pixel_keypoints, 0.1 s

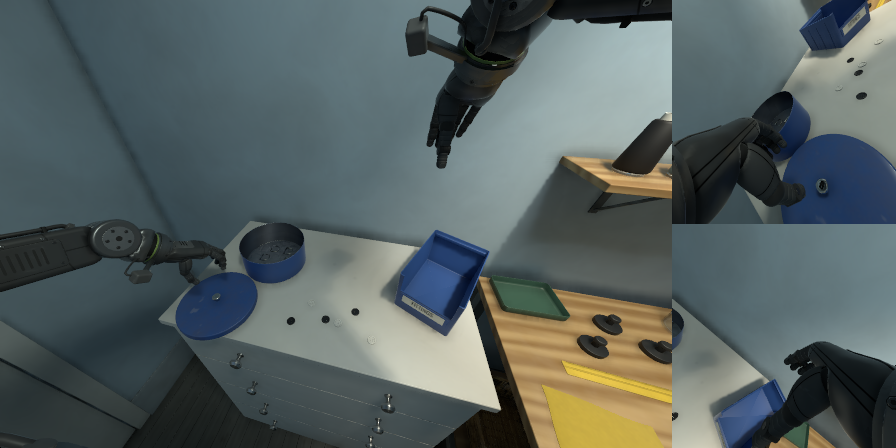R 158 -115 348, -1 81 59, 23 -57 79, 81, tips 13 -10 103, 18 89 104, 3 90 105, -11 90 102, -24 88 86. L -314 122 549, 3 77 63, -70 47 -54, 51, tips 12 -11 104, 17 -74 105, 3 -74 105, -11 -70 102, -23 -70 92. Camera 542, 1 -81 -59

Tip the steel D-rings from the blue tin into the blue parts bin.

R625245507 L364495572373556580398538554t500500500i501505500m500506500r500501500l500500500
